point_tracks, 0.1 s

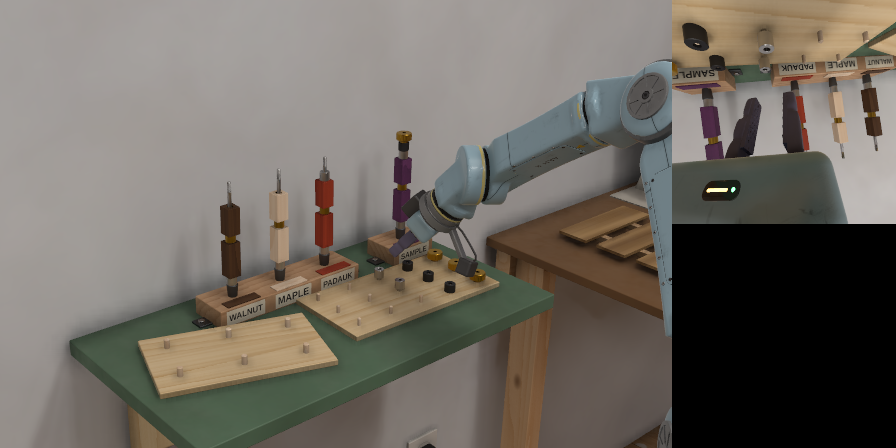R 98 37 1545, -57 56 60, -51 34 -79, 27. Base. Camera 1598, 1 -92 -39
0: (447.6, 202.9, 1.473)
1: (404.9, 241.6, 1.564)
2: (390.9, 252.3, 1.526)
base: (0.000, 0.000, 0.000)

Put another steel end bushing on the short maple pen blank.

0: (447.2, 207.3, 1.475)
1: (404.7, 245.6, 1.566)
2: (390.7, 256.5, 1.529)
